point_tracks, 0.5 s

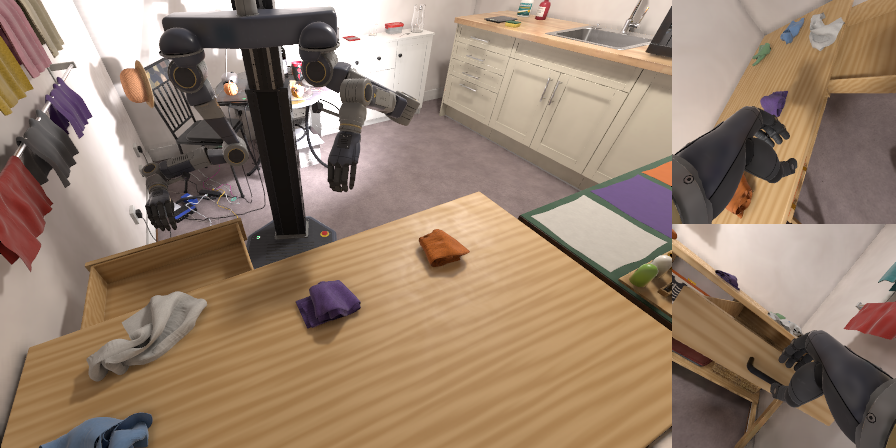R -556 6 1067, 30 95 7, 32 -3 -95, 34, tips 15 22 124, 21 72 125, 4 71 125, -13 72 122, -27 74 109. L 9 -117 874, 3 74 67, 32 -65 69, 32, tips 15 -23 124, 21 -71 125, 4 -71 125, -12 -71 122, -28 -73 109. Base. Camera 1449, -3 -74 -67
0: (159.9, 191.0, 1.059)
1: (173.3, 225.0, 1.093)
2: (170.4, 224.6, 1.042)
3: (0.015, 0.022, 0.124)
4: (0.021, 0.072, 0.125)
5: (0.004, 0.071, 0.125)
6: (-0.013, 0.072, 0.122)
7: (-0.027, 0.074, 0.109)
10: (336.9, 142.0, 0.793)
11: (341.0, 176.2, 0.892)
12: (335.2, 186.5, 0.856)
13: (0.015, -0.023, 0.124)
14: (0.021, -0.071, 0.125)
15: (0.004, -0.071, 0.125)
16: (-0.012, -0.071, 0.122)
17: (-0.028, -0.073, 0.109)
base: (0.000, 0.000, 0.000)

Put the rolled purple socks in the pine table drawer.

0: (153.5, 173.5, 1.000)
1: (169.4, 208.0, 1.060)
2: (168.4, 209.6, 1.001)
3: (0.015, 0.016, 0.124)
4: (0.021, 0.077, 0.125)
5: (0.004, 0.078, 0.125)
6: (-0.013, 0.078, 0.122)
7: (-0.027, 0.080, 0.109)
10: (336.9, 142.0, 0.793)
11: (341.1, 176.2, 0.892)
12: (335.2, 186.5, 0.856)
13: (0.015, -0.024, 0.124)
14: (0.021, -0.070, 0.125)
